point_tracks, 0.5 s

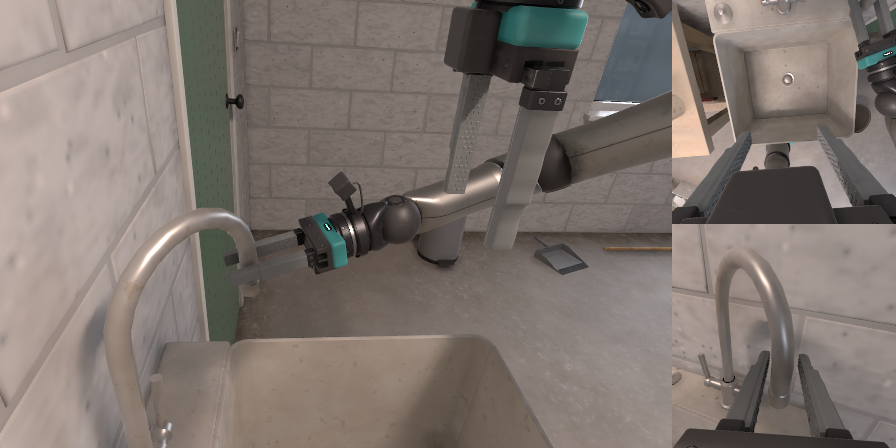R -128 55 562, -93 27 -25, -35 -49 80, 34. L 109 -16 341, -7 87 49, -10 -49 87, 80. Camera 1433, 7 -87 -49
0: (323.0, 240.1, 0.592)
1: (238.7, 278.3, 0.540)
2: (231.4, 254.5, 0.583)
10: (516.1, 34.9, 0.283)
11: (453.5, 176.3, 0.384)
12: (502.8, 235.0, 0.298)

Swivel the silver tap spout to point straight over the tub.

0: (323.0, 240.4, 0.592)
1: (238.3, 277.2, 0.543)
2: (231.9, 256.0, 0.581)
